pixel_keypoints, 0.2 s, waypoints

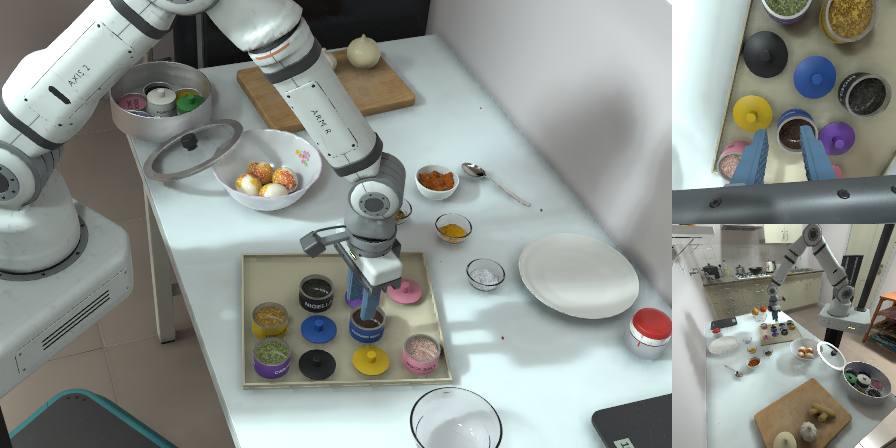R 37 114 1347, -7 73 68, -47 -63 63, 30. Base. Camera 1086, 7 -74 -67

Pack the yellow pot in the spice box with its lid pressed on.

R543572498543675498527639498 B500500500
